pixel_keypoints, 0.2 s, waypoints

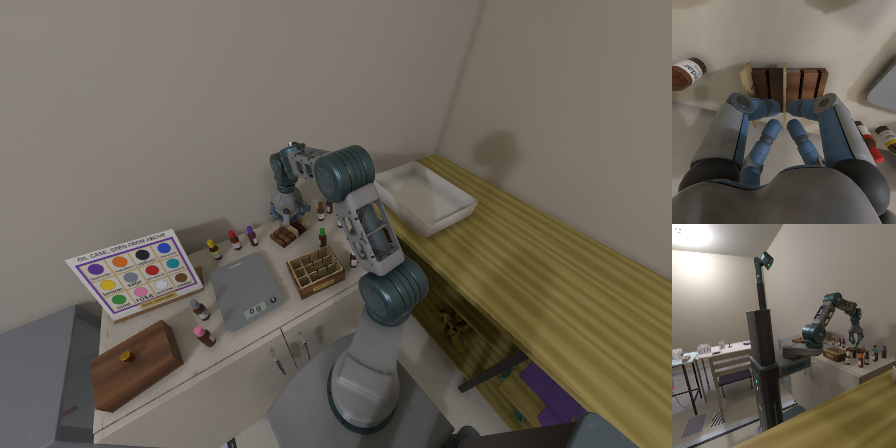R -186 -21 902, -14 62 78, -99 -1 -17, 21, tips 0 -20 157, 20 0 157, 0 19 157, -19 0 157. Base. Camera 711, 0 -70 -71

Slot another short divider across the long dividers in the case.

R450460507458493507444493505t500500500i500500500m500500500r500500500 B500500500
